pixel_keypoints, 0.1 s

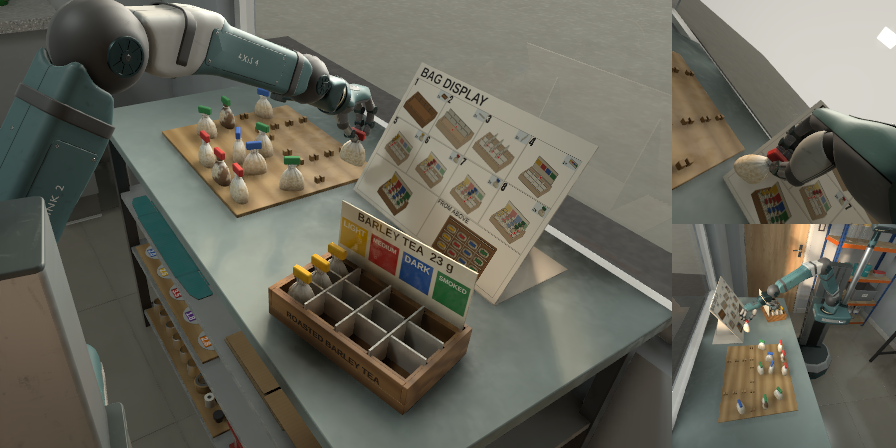R 42 -178 1095, 18 64 75, 57 -69 45, 9, tips 15 35 123, 21 57 125, 4 60 125. Base. Camera 642, 5 -82 -57

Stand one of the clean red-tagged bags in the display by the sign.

R512289463519373467525363463t500504499i500498500m500498499 B500500500
